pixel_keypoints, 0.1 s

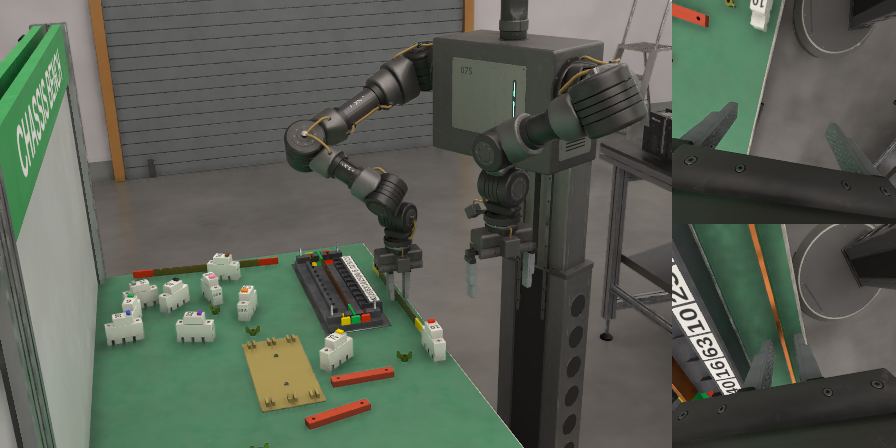R 155 174 1989, 4 94 35, 97 -12 21, 26. L 322 121 1576, 4 93 36, 95 -15 27, 110. Base. Camera 895, -4 -93 -35

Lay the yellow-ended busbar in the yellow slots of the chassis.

R561536500557604501565602499 L663505500
